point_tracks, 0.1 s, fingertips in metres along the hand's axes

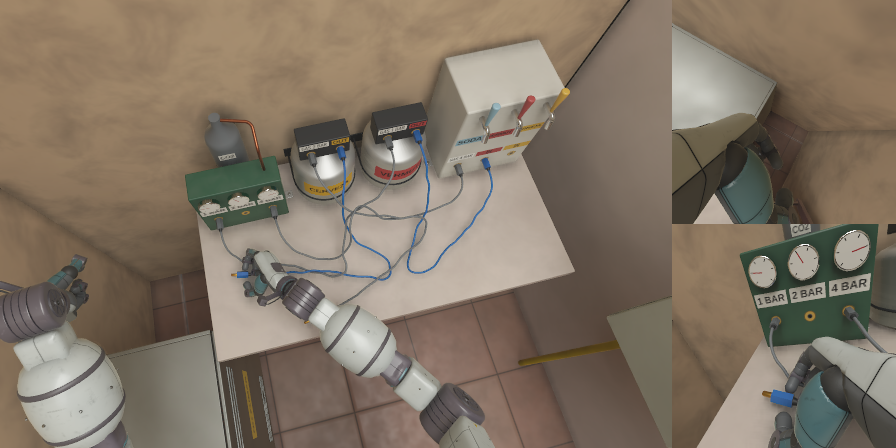R -261 153 1273, -68 34 65, -13 -93 35, 17, tips 24 32 133, 25 85 136, 9 55 93. L -553 106 968, 4 -54 84, 36 -78 -52, 16, tips 24 -32 133, 25 -84 135, 9 -54 93. Base. Camera 1243, 0 -37 -93
0: (268.2, 264.4, 1.195)
1: (244.5, 282.5, 1.267)
2: (243.7, 270.0, 1.280)
3 thumb: (0.024, 0.032, 0.133)
4 index: (0.025, 0.085, 0.136)
5 middle: (0.009, 0.055, 0.093)
10: (49.4, 310.8, 0.867)
11: (81.9, 265.7, 0.958)
12: (80.8, 277.7, 0.977)
13 thumb: (0.024, -0.032, 0.133)
14 index: (0.025, -0.084, 0.135)
15 middle: (0.009, -0.054, 0.093)
base: (0.000, 0.000, 0.000)

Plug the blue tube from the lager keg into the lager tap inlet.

0: (266.0, 264.0, 1.192)
1: (244.5, 282.6, 1.268)
2: (243.7, 270.2, 1.281)
4 index: (0.025, 0.084, 0.136)
10: (49.5, 310.4, 0.868)
11: (81.9, 265.4, 0.959)
12: (80.9, 277.4, 0.978)
